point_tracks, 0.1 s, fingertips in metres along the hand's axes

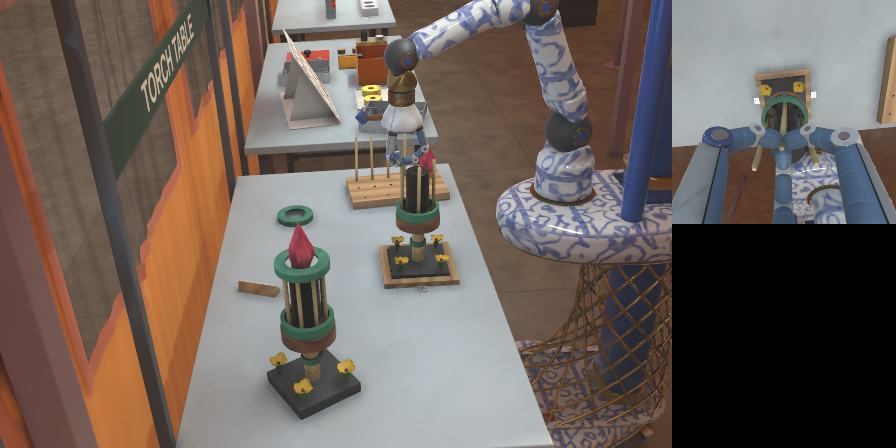R 152 -137 1667, 5 87 49, 57 -43 70, 3, tips 0 -11 131, 7 4 131, -8 4 131. Base. Camera 985, -6 -87 -49
0: (400.8, 113.9, 1.608)
1: (398.7, 165.0, 1.659)
2: (403.7, 161.3, 1.675)
3 thumb: (0.000, -0.011, 0.131)
4 index: (0.007, 0.004, 0.131)
5 middle: (-0.008, 0.004, 0.131)
base: (0.000, 0.000, 0.000)

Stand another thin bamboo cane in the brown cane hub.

0: (401.1, 119.2, 1.613)
1: (399.3, 169.8, 1.665)
2: (403.7, 166.5, 1.679)
3 thumb: (0.000, -0.003, 0.126)
4 index: (-0.002, -0.002, 0.123)
5 middle: (0.002, -0.002, 0.124)
